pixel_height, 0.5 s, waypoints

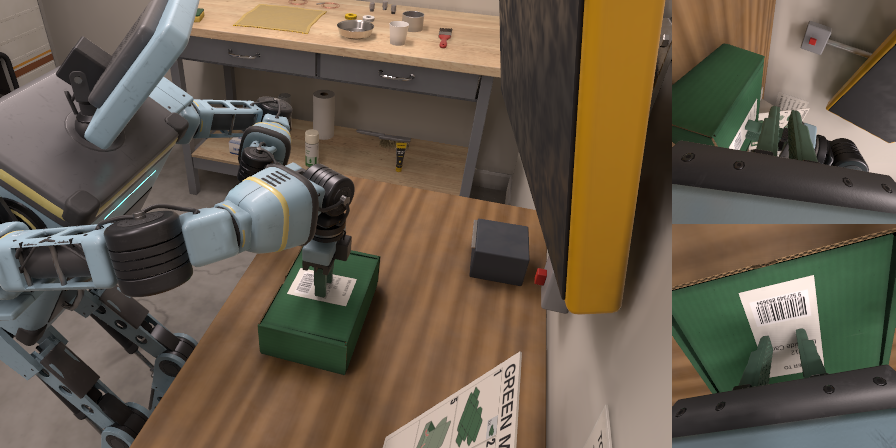R -4 716 774, -1 100 0, 28 0 96, 30. L -6 664 916, 73 13 -67, 13 -99 -4, 12. Base. Camera 803, 2 60 80, 100 -3 0

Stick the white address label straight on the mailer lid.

R318278095500500501501 L323215138500500500500 B500500500
